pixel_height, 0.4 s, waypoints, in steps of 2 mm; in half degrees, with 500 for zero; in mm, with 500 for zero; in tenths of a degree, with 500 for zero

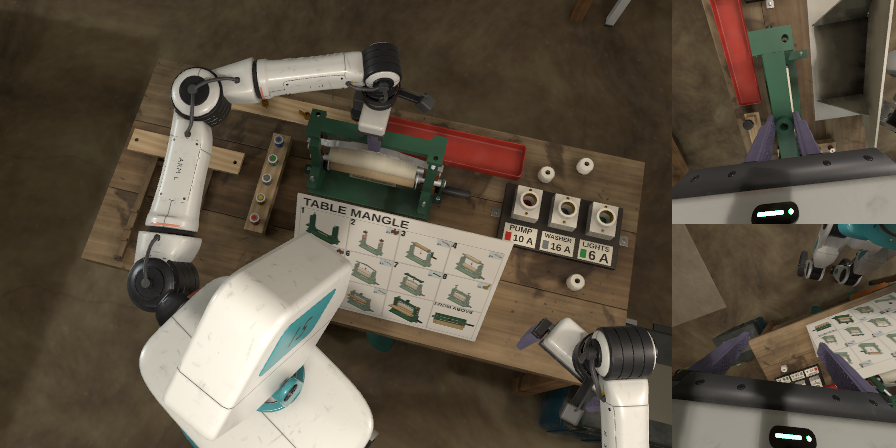R 327 1064 100, 0 100 0, -71 0 70, 128. L 50 1179 573, 0 100 0, -25 0 -97, 32. Base. Camera 2214, -3 95 31, 100 3 0

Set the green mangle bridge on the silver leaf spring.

R558372575 L376139511500500500468 B500500500
